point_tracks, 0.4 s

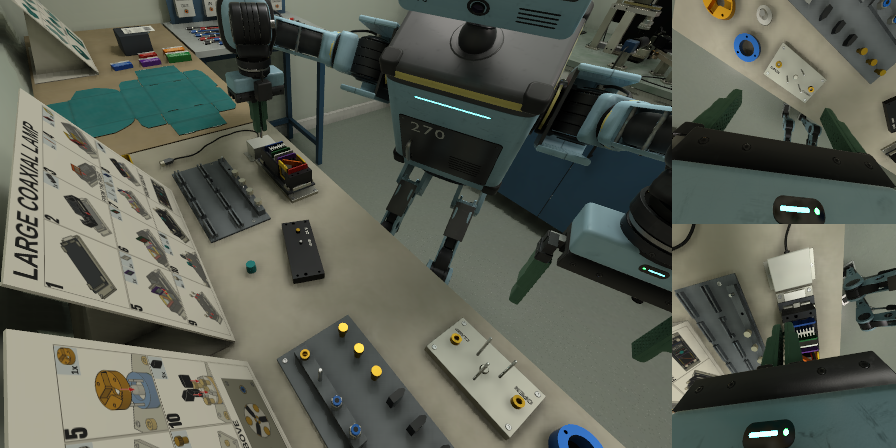R -177 -230 764, -7 71 70, 81 -36 45, 4. L 257 100 347, -5 71 70, -85 -40 34, 110. Base. Camera 1349, 6 -71 -70
0: (253.8, 71.3, 0.680)
1: (254.2, 125.7, 0.758)
2: (263.8, 123.4, 0.769)
10: (662.6, 240.5, 0.264)
11: (513.9, 288.3, 0.370)
12: (649.7, 349.3, 0.325)
base: (0.000, 0.000, 0.000)

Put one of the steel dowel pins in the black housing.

0: (263.3, 77.3, 0.697)
1: (264.0, 129.7, 0.777)
2: (271.6, 127.6, 0.786)
10: (662.3, 240.9, 0.263)
11: (513.7, 288.6, 0.370)
12: (649.5, 349.7, 0.325)
